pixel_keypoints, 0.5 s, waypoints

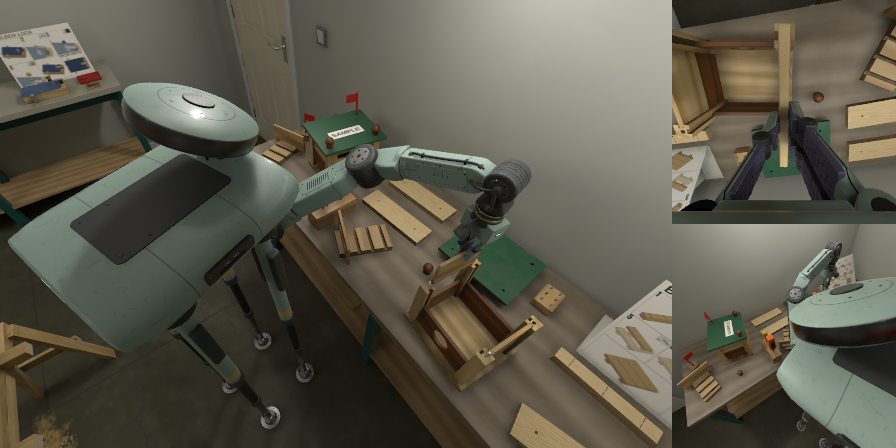R 339 73 806, 0 64 76, -48 -67 57, 9. Base. Camera 957, 0 -65 -76

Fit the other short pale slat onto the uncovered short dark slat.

R648497516632547514626538509 B500500500
